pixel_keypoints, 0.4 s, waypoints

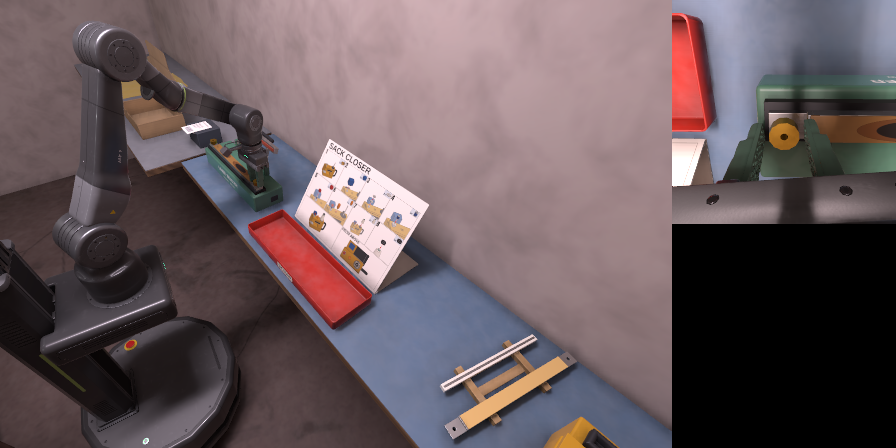R -277 -151 1138, -4 73 68, -70 -50 50, 36. Base. Camera 787, 4 -74 -68

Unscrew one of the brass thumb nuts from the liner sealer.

R416388499425440495416427503 B499500500
